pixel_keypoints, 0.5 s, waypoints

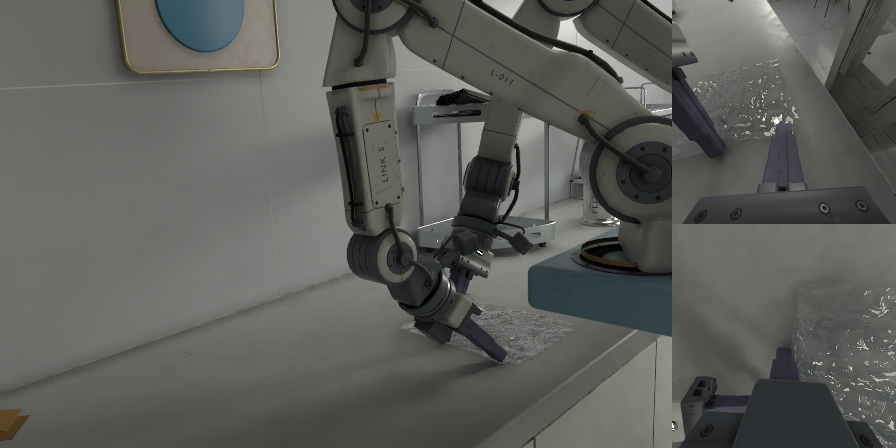R 159 160 965, -31 94 -15, 68 33 66, 0. L 216 173 889, 67 56 49, 50 14 -85, 0. Camera 379, -7 -98 -20

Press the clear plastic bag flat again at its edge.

R629547500602660500610664500 L617628488673697489662691489
